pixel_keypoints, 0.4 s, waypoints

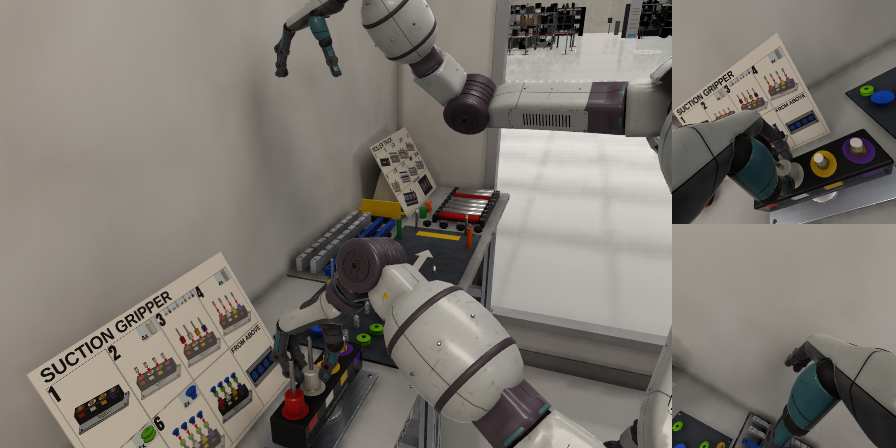R -66 -359 1175, 4 93 36, -91 -12 40, 119, tips 21 -14 152, 30 130 154, 6 130 155. L -42 255 885, 4 94 34, 96 5 -27, 21, tips 21 -37 153, 34 -79 154, 8 -78 154. Base. Camera 670, -4 -93 -36

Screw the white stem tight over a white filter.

R467186501498269501445270501 L470626496477721492471709506t503471490i498514496m500511495 B500500500
